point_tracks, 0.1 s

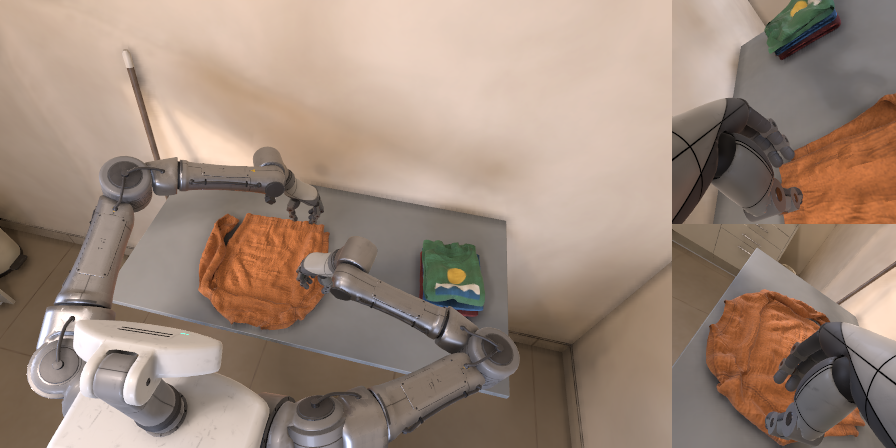R -55 171 1123, -1 61 79, -89 -36 27, 33, tips 15 26 134, 25 75 135, 6 75 135, -11 75 131. L -100 -18 1257, -14 61 78, -99 -1 -17, 32, tips 15 -27 134, 25 -75 136, 7 -75 136, -11 -75 131. Base. Camera 1104, 1 -62 -79
0: (313.2, 262.2, 1.028)
1: (323.4, 289.5, 1.116)
2: (306.4, 281.7, 1.130)
3: (0.015, 0.026, 0.134)
4: (0.025, 0.075, 0.135)
5: (0.006, 0.075, 0.135)
6: (-0.011, 0.075, 0.131)
10: (305.7, 190.7, 1.164)
11: (293.7, 217.0, 1.253)
12: (310.8, 217.3, 1.262)
13: (0.015, -0.027, 0.134)
14: (0.025, -0.075, 0.136)
15: (0.007, -0.075, 0.136)
16: (-0.011, -0.075, 0.131)
base: (0.000, 0.000, 0.000)

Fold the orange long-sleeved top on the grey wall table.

0: (315.9, 261.7, 1.032)
1: (325.5, 289.2, 1.120)
2: (308.5, 281.3, 1.134)
3: (0.014, 0.025, 0.134)
10: (308.1, 190.9, 1.168)
11: (295.7, 217.2, 1.257)
12: (312.8, 217.5, 1.266)
13: (0.014, -0.027, 0.135)
14: (0.025, -0.076, 0.136)
